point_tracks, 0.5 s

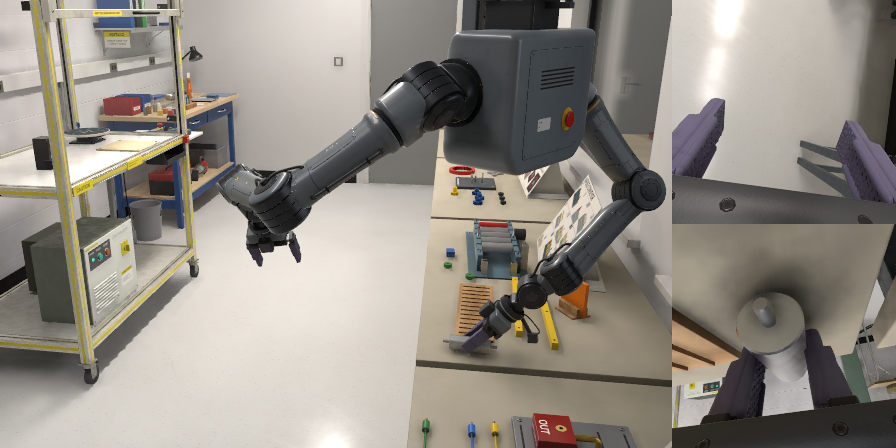R 335 297 1640, -64 65 41, -28 30 -91, 35. L -150 89 1707, 22 65 72, 97 -11 -20, 94. Base. Camera 1657, 0 -95 -31
0: (503.7, 312.4, 1.591)
1: (469.2, 336.0, 1.665)
2: (467.3, 346.1, 1.614)
10: (263.9, 227.2, 1.620)
11: (298.7, 254.7, 1.696)
12: (257.0, 259.1, 1.718)
base: (0.000, 0.000, 0.000)

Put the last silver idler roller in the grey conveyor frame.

0: (505.5, 293.3, 1.582)
1: (470.2, 320.6, 1.640)
2: (469.5, 324.3, 1.622)
10: (264.0, 227.2, 1.620)
11: (298.7, 254.7, 1.696)
12: (257.0, 259.1, 1.719)
